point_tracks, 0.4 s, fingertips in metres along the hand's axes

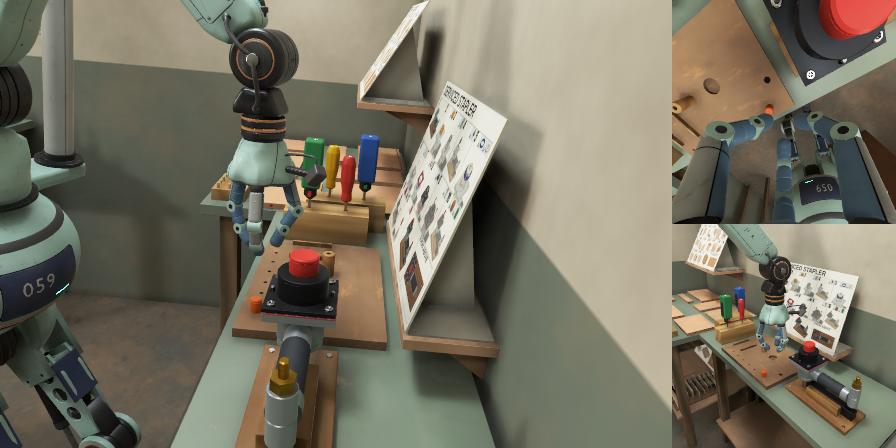R -109 23 741, -7 93 35, -88 10 -46, 28, tips 0 -22 146, 19 11 147, -19 11 147. Base. Camera 466, 8 -93 -37
0: (261.9, 157.9, 0.699)
1: (275.5, 236.8, 0.752)
2: (243.8, 240.7, 0.730)
3 thumb: (0.000, -0.022, 0.146)
4 index: (0.019, 0.011, 0.147)
5 middle: (-0.019, 0.011, 0.147)
base: (0.000, 0.000, 0.000)

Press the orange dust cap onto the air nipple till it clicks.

0: (258.9, 202.5, 0.765)
1: (270.6, 271.6, 0.820)
2: (241.5, 275.9, 0.798)
4 index: (0.020, 0.011, 0.147)
